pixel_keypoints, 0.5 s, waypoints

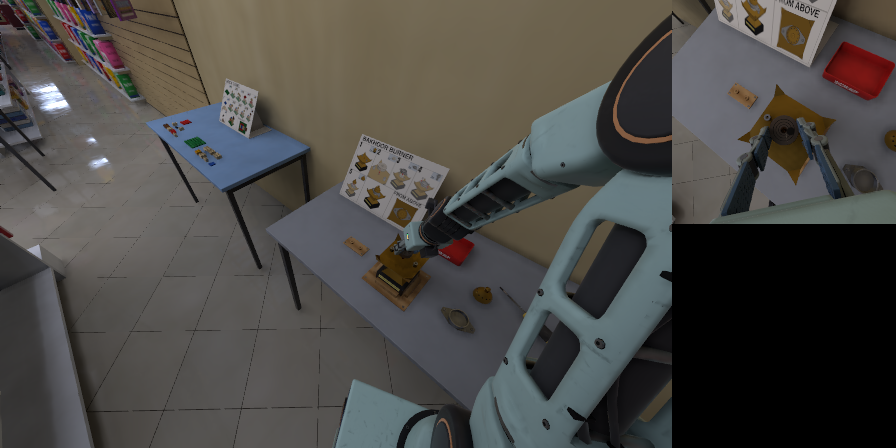R 219 77 722, -3 32 95, 100 -5 5, 46. Base. Camera 750, 0 -70 -72

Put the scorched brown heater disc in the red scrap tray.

R626482568598502559615501557 B500500500
